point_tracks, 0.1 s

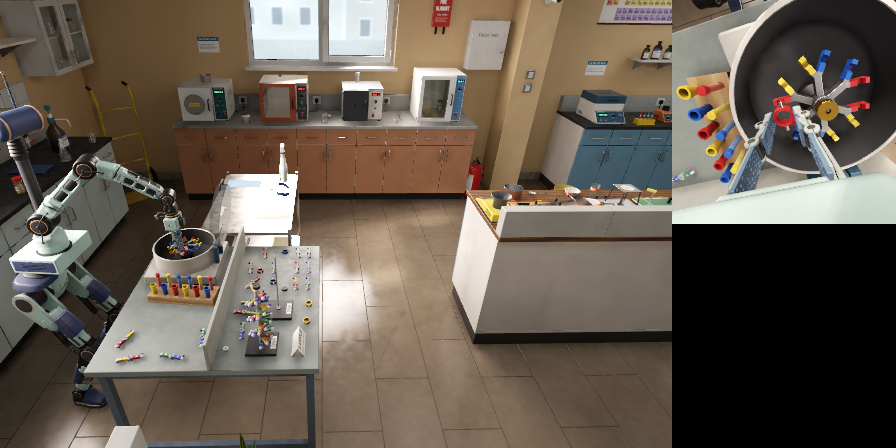R -792 114 2108, 0 86 51, -3 -51 86, 33. Base. Camera 1351, 1 -86 -51
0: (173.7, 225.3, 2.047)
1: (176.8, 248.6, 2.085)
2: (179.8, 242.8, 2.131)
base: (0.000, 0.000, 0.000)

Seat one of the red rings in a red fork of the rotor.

0: (174.4, 227.0, 2.052)
1: (177.6, 249.9, 2.093)
2: (180.4, 244.7, 2.134)
